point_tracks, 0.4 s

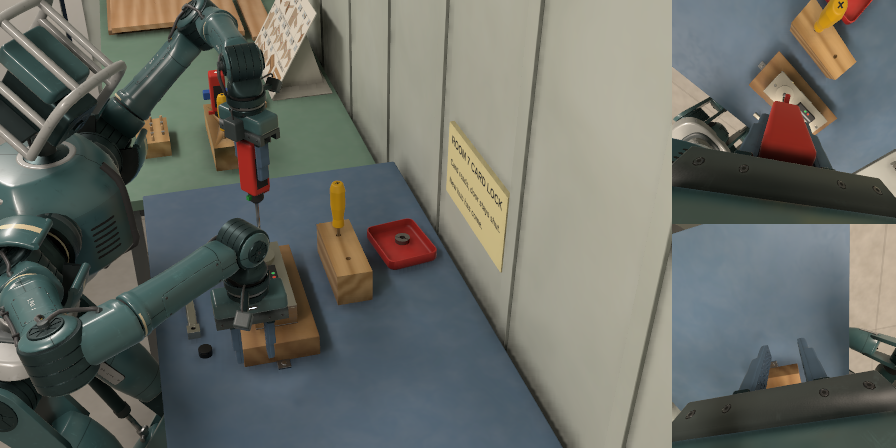R -128 202 1398, 3 83 55, -97 16 -18, 38. L -151 -102 1617, 4 83 56, 72 36 -59, 42. Base. Camera 1932, -2 -83 -55
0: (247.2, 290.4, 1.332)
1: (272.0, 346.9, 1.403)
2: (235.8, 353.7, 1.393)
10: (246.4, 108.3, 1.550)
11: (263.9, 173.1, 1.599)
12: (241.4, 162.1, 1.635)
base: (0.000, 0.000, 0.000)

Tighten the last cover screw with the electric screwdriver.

0: (247.3, 290.8, 1.332)
1: (272.1, 347.2, 1.403)
2: (235.9, 354.0, 1.393)
10: (255.1, 136.2, 1.478)
11: (270.6, 202.3, 1.529)
12: (251.5, 191.5, 1.561)
